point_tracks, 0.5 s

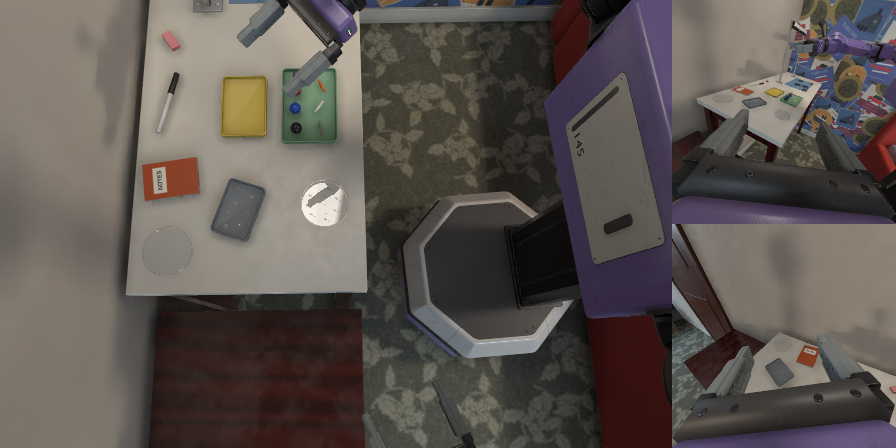R -93 -226 696, -74 65 14, -64 -76 12, 89. L 92 244 668, -40 -85 35, 91 -41 5, 94. Camera 916, 0 -23 -97
0: (332.3, -0.4, 0.678)
1: (293.4, 89.4, 0.689)
2: (244.5, 33.5, 0.702)
10: (445.6, 497.4, 0.627)
11: (441.5, 386.5, 0.671)
12: (364.7, 422.4, 0.665)

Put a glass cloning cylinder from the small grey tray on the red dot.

0: (296.9, 77.2, 0.757)
1: (265.1, 154.3, 0.782)
2: (229.1, 115.9, 0.794)
10: (445.4, 497.5, 0.627)
11: (441.5, 386.7, 0.671)
12: (364.6, 422.5, 0.666)
